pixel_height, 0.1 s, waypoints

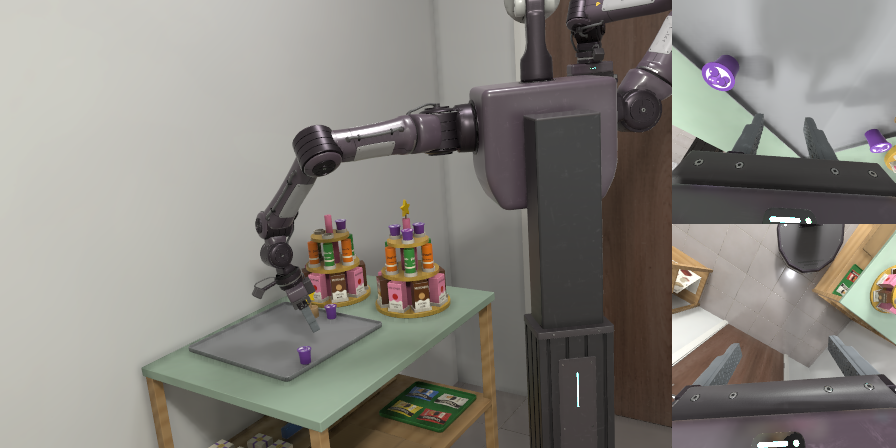R 679 208 1918, 0 100 0, -100 0 -1, 110. L -128 657 1671, 33 94 7, -20 -1 98, 50. Base. Camera 730, -2 23 97, 99 10 0

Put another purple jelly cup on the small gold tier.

R589107522500500500500 L305332073501498494500 B500500500
